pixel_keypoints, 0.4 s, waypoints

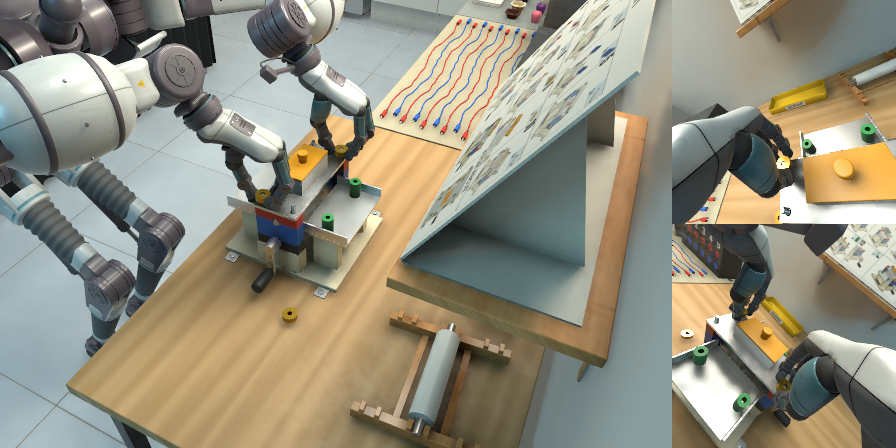R -134 -56 985, -1 74 67, 98 12 -12, 16, tips 25 42 152, 34 79 154, 7 77 154. L 8 -150 1088, -2 74 68, -99 -11 8, 16, tips 22 -40 152, 35 -77 154, 7 -76 153. Base. Camera 1607, 1 -73 -68

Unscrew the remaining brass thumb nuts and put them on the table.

R419364499414447501436453498t500498500i500503500m500503500 L506303498494382501514386499t500501499i501497500m500497500 B500500500
